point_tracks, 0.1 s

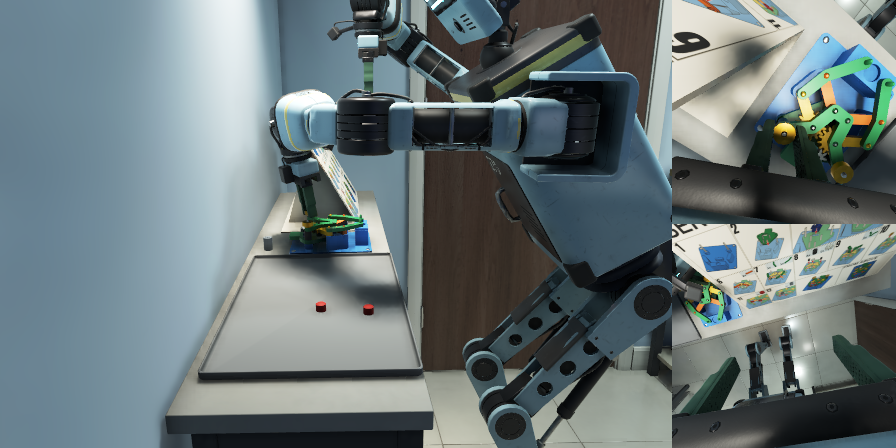R 79 -329 1312, 3 96 27, 5 -27 96, 110. L -60 -31 1219, 19 93 33, 40 23 -89, 23. Base. Camera 1181, -3 -96 -27
0: (367.0, 36.3, 1.280)
1: (367.7, 88.9, 1.250)
2: (367.3, 87.5, 1.375)
10: (297.3, 158.2, 1.180)
11: (311.9, 211.3, 1.200)
12: (305.1, 207.3, 1.238)
base: (0.000, 0.000, 0.000)

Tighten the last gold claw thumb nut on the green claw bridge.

0: (366.9, 36.4, 1.280)
1: (367.6, 89.1, 1.250)
2: (367.3, 87.6, 1.375)
10: (298.3, 158.4, 1.176)
11: (315.6, 211.6, 1.196)
12: (301.7, 207.1, 1.241)
